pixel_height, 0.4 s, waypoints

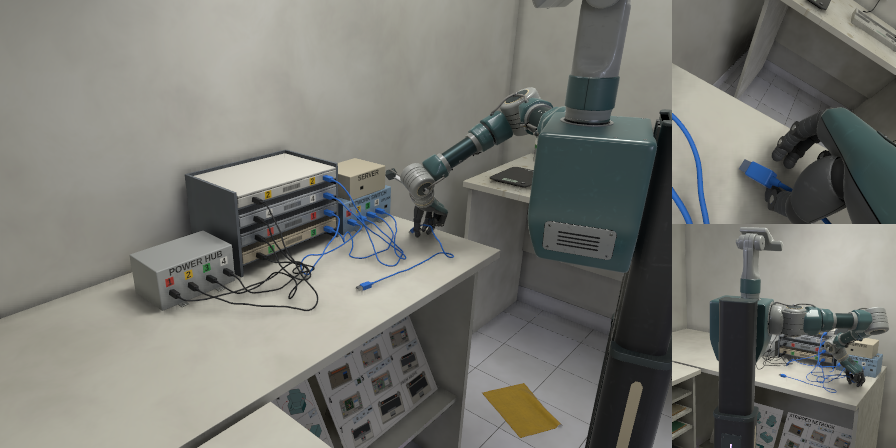R 246 621 1448, -13 98 13, 71 0 71, 25, tips 14 26 124, 24 66 125, 6 67 125, -10 40 66, -21 39 59. Base. Camera 639, 0 38 92, 100 1 0

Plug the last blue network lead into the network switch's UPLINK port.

R419229023501507481501t501499500i500500500m500500500r500500500l501500500 B500500501
